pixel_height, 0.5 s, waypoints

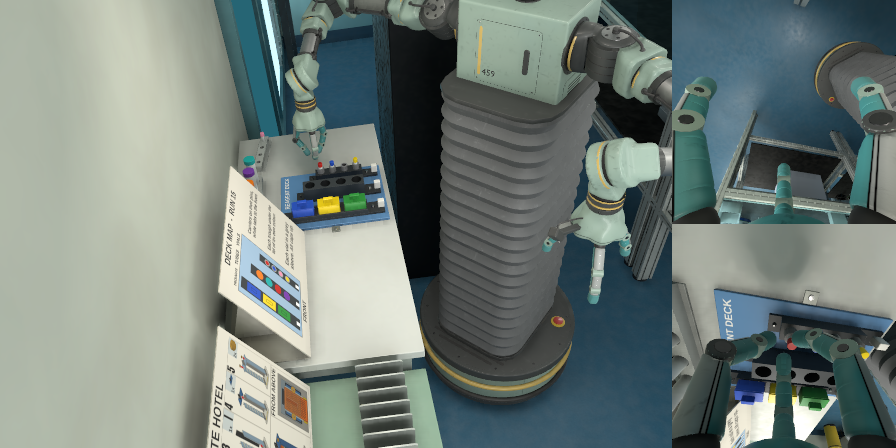R -179 1030 1451, 0 100 -5, 96 -2 -27, 21, tips 0 -18 147, 17 9 147, -16 9 147. L 389 864 776, 0 100 0, -76 0 65, 142, tips 0 82 147, 71 -41 147, -71 -41 147. Base. Camera 1136, -7 67 74, 99 11 0

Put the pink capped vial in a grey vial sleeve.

R272127107503530505501t500500500i500500500m500500500 L587262272500500500500 B500500500
